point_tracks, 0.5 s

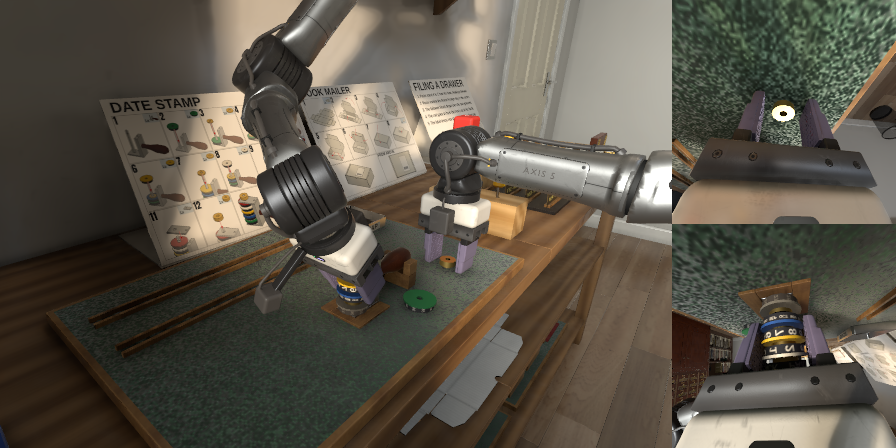R 26 74 551, 35 63 69, -75 -26 61, 46. L 184 54 680, -1 93 37, 72 26 -64, 45. Base. Camera 1157, 1 -93 -37
0: (320.8, 221.7, 0.468)
1: (374.8, 287.7, 0.531)
2: (336.3, 270.9, 0.571)
10: (456.2, 185.6, 0.635)
11: (466.1, 262.7, 0.659)
12: (430.4, 250.1, 0.701)
base: (0.000, 0.000, 0.000)

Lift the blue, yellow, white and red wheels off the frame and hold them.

0: (319.1, 157.4, 0.440)
1: (373.6, 234.4, 0.505)
2: (337.7, 222.3, 0.541)
10: (456.0, 185.5, 0.635)
11: (465.9, 262.6, 0.659)
12: (430.2, 250.0, 0.701)
